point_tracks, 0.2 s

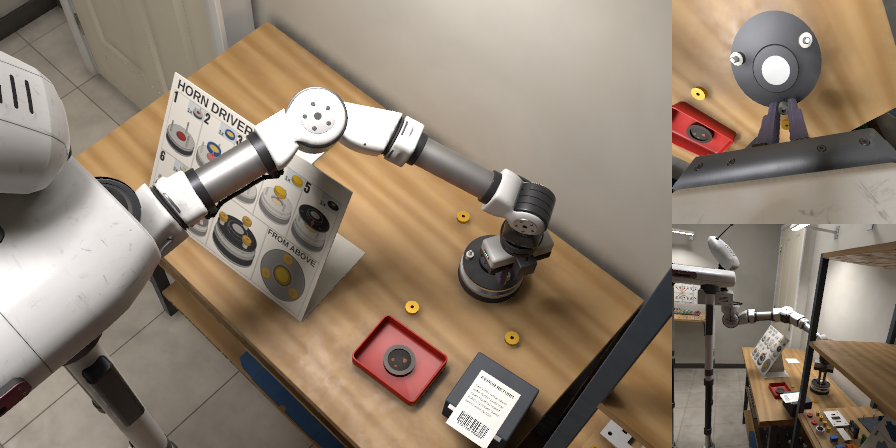R 307 91 1462, 1 51 86, 95 -27 14, 13. Base. Camera 2195, -1 -52 -85
0: (517.9, 240.5, 1.359)
1: (497.5, 276.2, 1.459)
2: (514.5, 271.1, 1.464)
base: (0.000, 0.000, 0.000)

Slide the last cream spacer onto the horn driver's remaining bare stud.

0: (517.2, 242.4, 1.364)
1: (497.9, 277.5, 1.465)
2: (512.9, 273.0, 1.469)
